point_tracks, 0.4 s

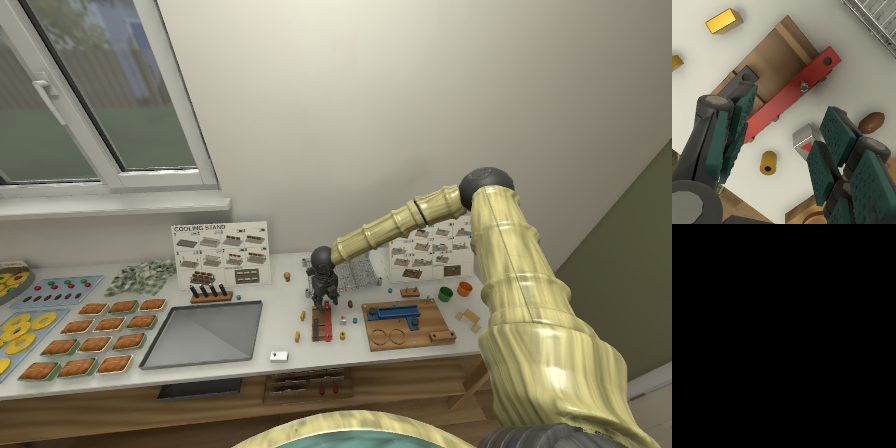R -39 300 861, 0 81 59, 82 -34 46, 52. Base. Camera 870, 0 -80 -60
0: (324.0, 280.7, 0.790)
1: (316.9, 305.9, 0.844)
2: (332.7, 296.6, 0.877)
base: (0.000, 0.000, 0.000)

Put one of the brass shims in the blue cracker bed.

0: (313.3, 281.6, 0.793)
1: (308.8, 308.5, 0.841)
2: (321.3, 295.5, 0.887)
